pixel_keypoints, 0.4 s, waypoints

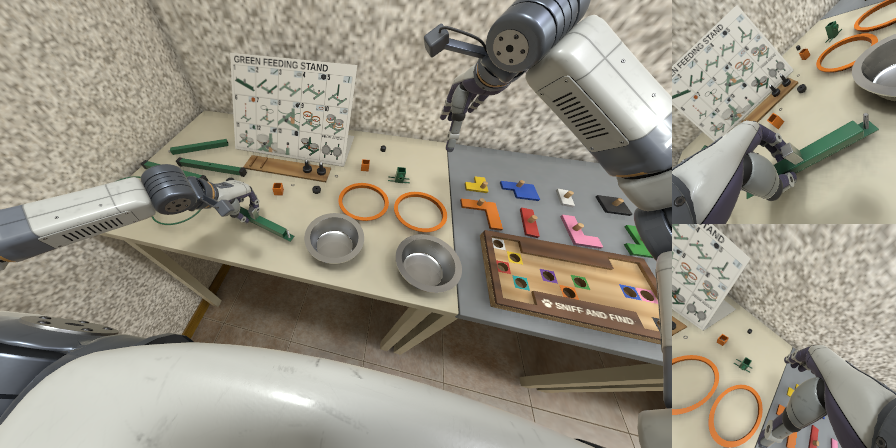R 237 -200 489, 0 60 80, 22 -78 58, 96, tips 15 -12 123, 21 106 124, 4 106 125, -13 107 122, -28 104 102. L -238 -26 637, 5 57 82, -43 75 -49, 14, tips 15 -31 124, 25 -59 126, 7 -60 125, -10 -42 56, -22 -42 51. Base. Head 12 53. Camera 1392, 0 -59 -80

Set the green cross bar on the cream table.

R638259499 L390446526408492531411485520t504474490i496515494m498511495r500499500l500500500
